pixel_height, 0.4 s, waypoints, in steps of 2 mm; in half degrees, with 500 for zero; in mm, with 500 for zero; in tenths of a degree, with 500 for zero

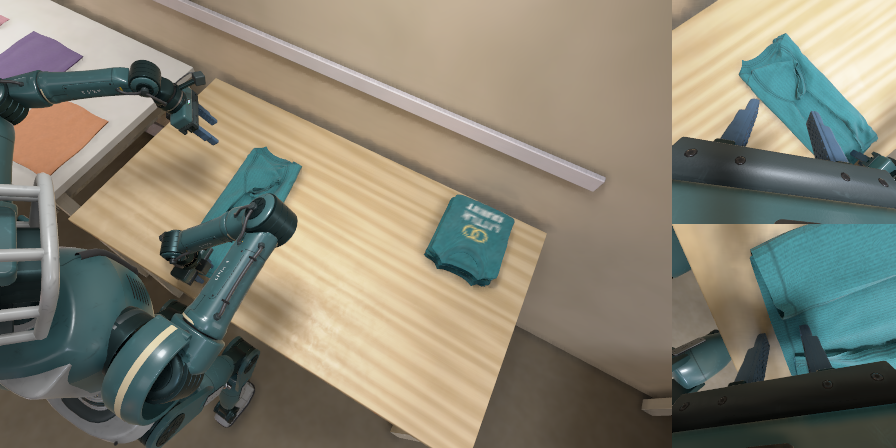R -342 1029 376, 4 100 5, 42 -7 90, 39. L -305 788 688, 46 88 9, 19 0 -98, 60. Base. Camera 1844, 3 89 46, 100 -3 0

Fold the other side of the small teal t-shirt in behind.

R205269407500501500484 L211129528
